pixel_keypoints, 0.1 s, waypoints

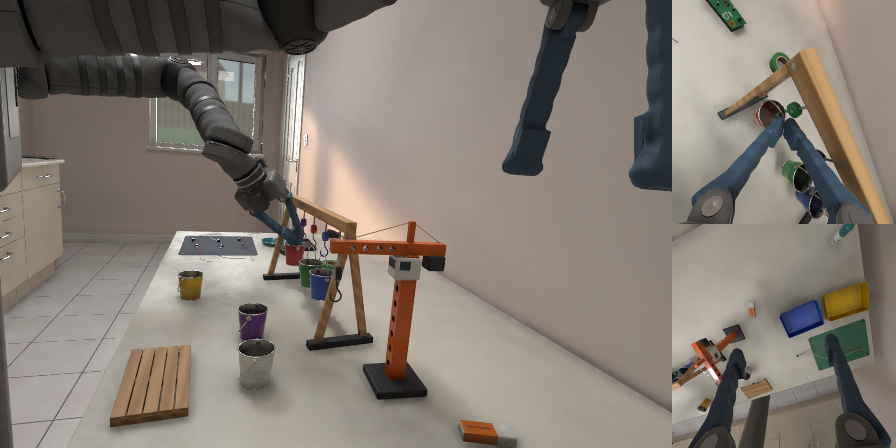R 171 -42 273, -8 98 18, 7 18 -98, 124. L -91 29 875, 47 71 53, 88 -31 -36, 0. Camera 1114, 8 -98 -18

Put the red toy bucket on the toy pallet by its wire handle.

R772141504 L427453493459512495454514492
